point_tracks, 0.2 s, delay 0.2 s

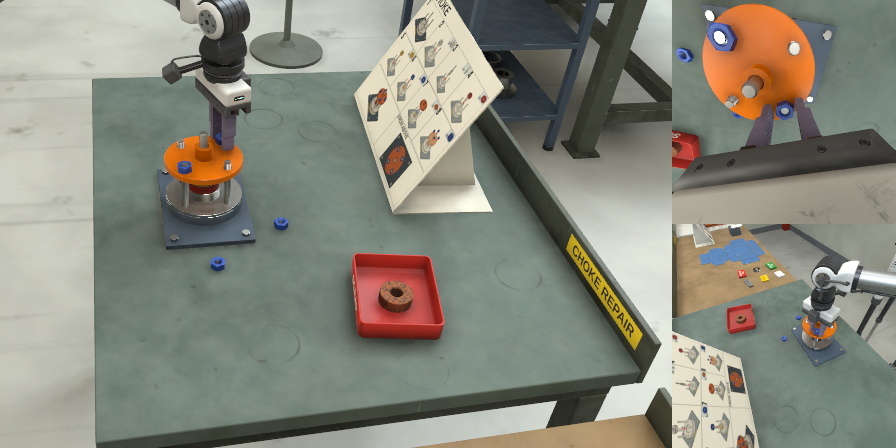R -196 -150 1394, -10 78 62, -56 -56 61, 31. Base. Camera 896, 10 -78 -62
0: (221.9, 74.0, 1.319)
1: (228.3, 143.5, 1.378)
2: (214.3, 128.7, 1.410)
base: (0.000, 0.000, 0.000)

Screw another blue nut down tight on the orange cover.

0: (221.8, 73.8, 1.319)
1: (236.2, 137.2, 1.395)
2: (206.4, 134.4, 1.392)
